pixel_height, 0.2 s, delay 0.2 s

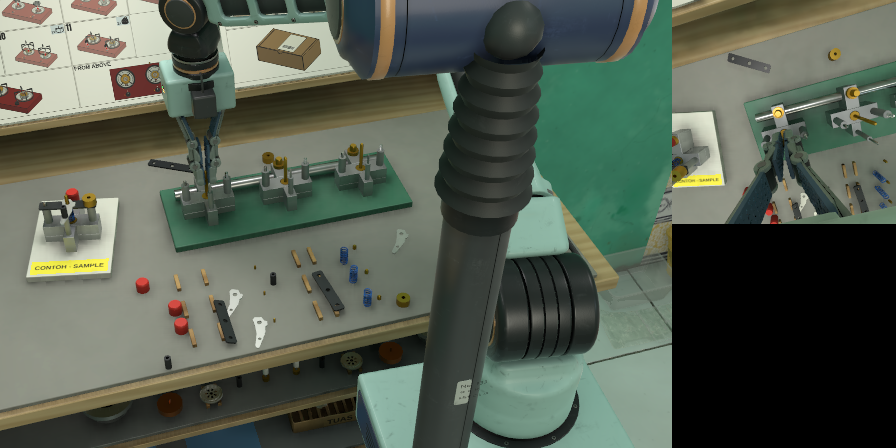R -176 882 1109, 0 100 -1, 95 0 31, 4. Camera 979, 2 66 75, 100 -2 0

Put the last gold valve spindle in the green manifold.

R204169097500500500515
